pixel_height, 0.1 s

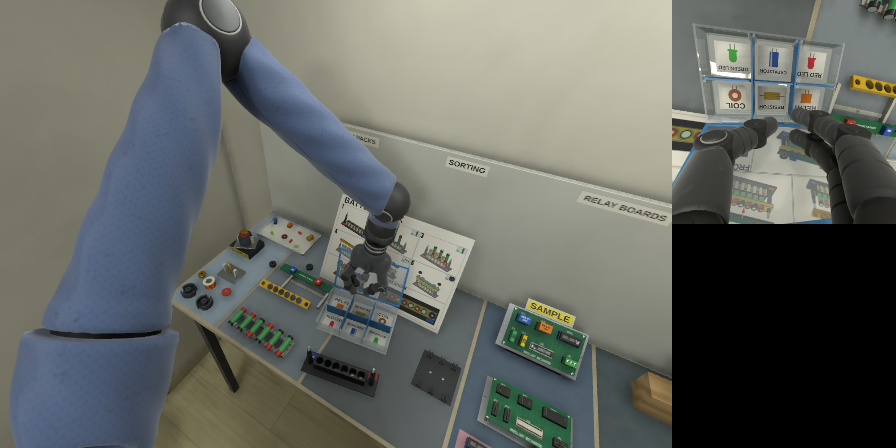R 81 738 574, -13 99 4, -92 -14 36, 14, tips 0 -19 177, 15 18 178, -15 17 178. Base. Camera 845, 1 65 76, 100 -1 0

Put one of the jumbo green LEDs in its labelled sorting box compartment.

R360287107500500500505t500495502i500505502m500506502 B500500500
